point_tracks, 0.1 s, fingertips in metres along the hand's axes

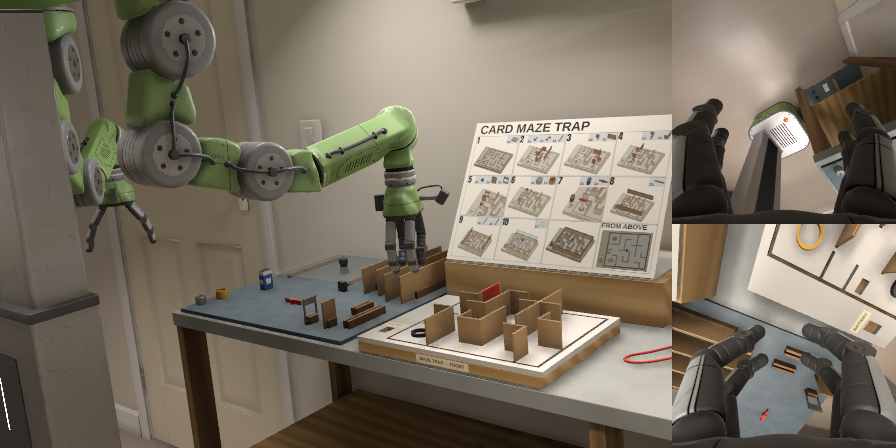R 139 73 1481, 11 98 17, -31 19 -93, 39, tips 19 -27 147, 18 27 147, -18 27 147, -18 -27 147. L -521 42 1873, 10 98 18, 97 -14 21, 126, tips 18 74 147, 18 -74 147, -18 -74 147, -18 74 147. Base. Camera 462, -10 -98 -18
0: (401.3, 199.4, 1.461)
1: (410.7, 257.4, 1.509)
2: (404.0, 264.7, 1.454)
3 thumb: (0.019, -0.027, 0.147)
4 index: (0.018, 0.027, 0.147)
5 middle: (-0.018, 0.027, 0.147)
6 ring: (-0.018, -0.027, 0.147)
10: (113.0, 191.6, 1.851)
11: (151.1, 236.1, 1.888)
12: (89.3, 244.6, 1.857)
13 thumb: (0.018, 0.074, 0.147)
14 index: (0.018, -0.074, 0.147)
15 middle: (-0.018, -0.074, 0.147)
16 ring: (-0.018, 0.074, 0.147)
base: (0.000, 0.000, 0.000)

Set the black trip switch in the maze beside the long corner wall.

0: (380.2, 197.7, 1.511)
1: (385.5, 254.0, 1.560)
2: (386.1, 260.6, 1.503)
3 thumb: (0.019, -0.027, 0.146)
4 index: (0.018, 0.028, 0.147)
5 middle: (-0.018, 0.027, 0.146)
10: (113.0, 191.5, 1.851)
11: (151.1, 236.0, 1.888)
12: (89.3, 244.6, 1.857)
